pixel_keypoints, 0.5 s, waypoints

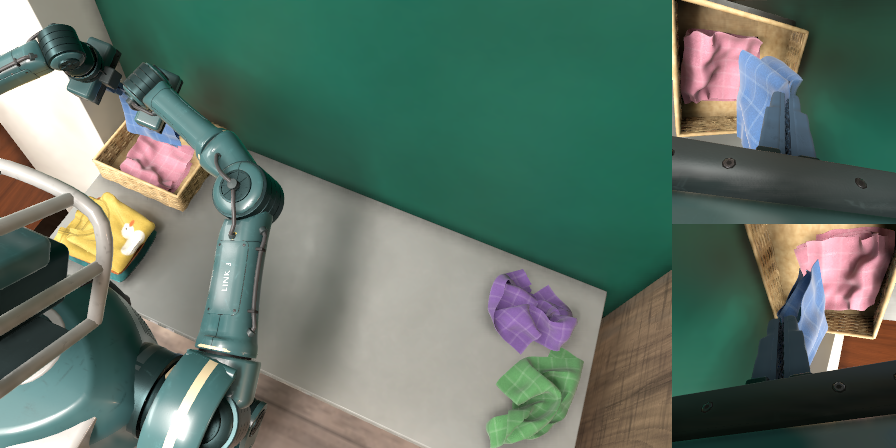R -348 -233 1139, -13 0 99, -37 93 -5, 3. L -454 -283 1140, 5 8 100, 38 -92 5, 2. Base. Camera 1911, 5 -48 -88

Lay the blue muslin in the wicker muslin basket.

R348336604359316584357326590 L288293601314283584312293589 B500500500
